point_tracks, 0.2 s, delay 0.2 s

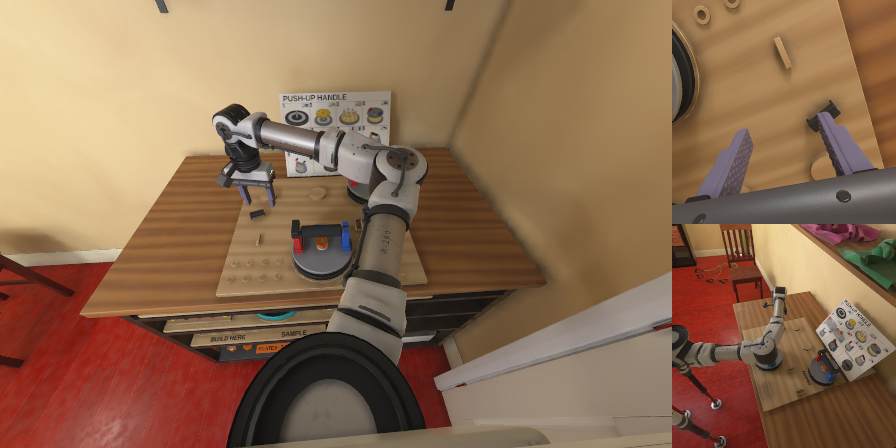R -219 -66 648, 0 67 74, -99 -9 8, 62. Base. Head -4 49. Camera 568, 0 -66 -75
0: (247.2, 164.5, 0.559)
1: (273.0, 201.5, 0.644)
2: (245.7, 199.2, 0.651)
base: (0.000, 0.000, 0.000)
head: (-0.071, 0.848)

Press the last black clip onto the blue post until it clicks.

0: (241.3, 173.0, 0.627)
1: (265.8, 200.8, 0.727)
2: (239.8, 207.6, 0.706)
